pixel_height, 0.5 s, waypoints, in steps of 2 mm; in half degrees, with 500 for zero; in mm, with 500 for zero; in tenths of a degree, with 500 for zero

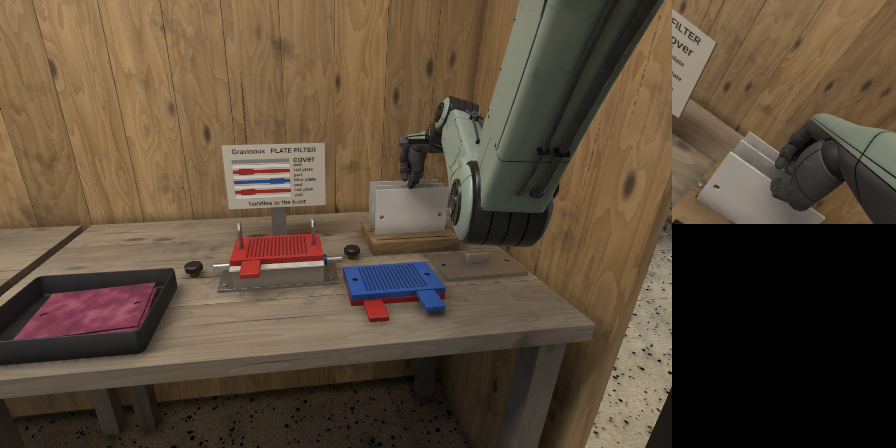R 193 252 945, -5 94 34, -13 -34 93, 15, tips 20 37 147, 27 69 149, 6 72 149, -16 75 145. Base. Camera 1261, 0 37 93, 100 0 0

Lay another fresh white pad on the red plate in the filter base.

R408184496499500500501t499502502i500504501m499502500 B500500499
